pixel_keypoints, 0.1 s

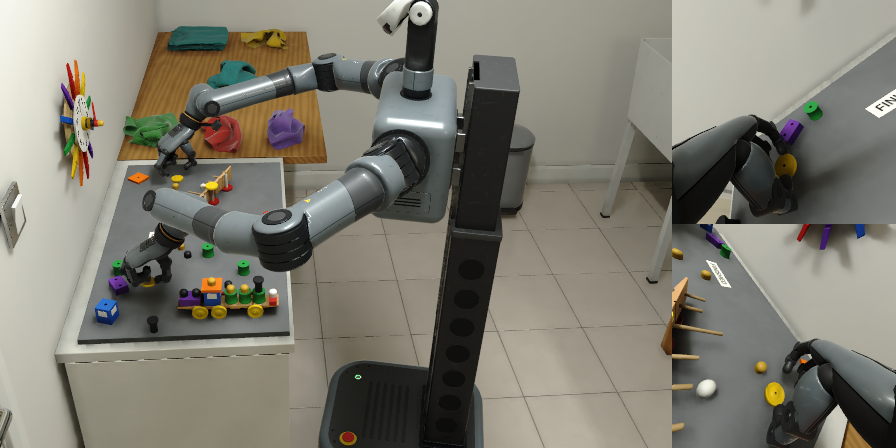R -447 -146 2060, -3 83 56, -85 28 -46, 28, tips 17 16 108, 27 77 109, 6 44 75, -13 41 66. L -418 132 1635, -2 83 55, 99 -7 15, 15, tips 16 -24 108, 26 -67 109, 6 -44 70, -13 -40 62. Base. Camera 1073, 3 -83 -55

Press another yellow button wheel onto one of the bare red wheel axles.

R337364500350418501332425499t500499500i500500500m500501499r500500500 L316496524326561522317562524t502491496i499511496m500500498r500500498 B500500500
